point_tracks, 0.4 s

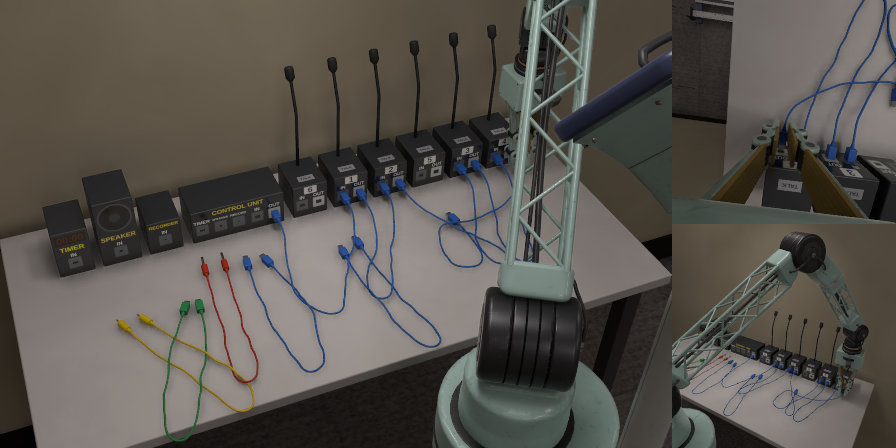R 432 -157 2121, 0 76 65, -93 24 -28, 14. Base. Camera 1317, 0 -76 -65
0: (525.8, 113.5, 2.043)
1: (525.1, 154.6, 2.126)
2: (512.4, 157.8, 2.116)
base: (0.000, 0.000, 0.000)

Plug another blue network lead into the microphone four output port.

0: (525.3, 112.9, 2.045)
1: (521.9, 154.7, 2.126)
2: (514.5, 156.5, 2.121)
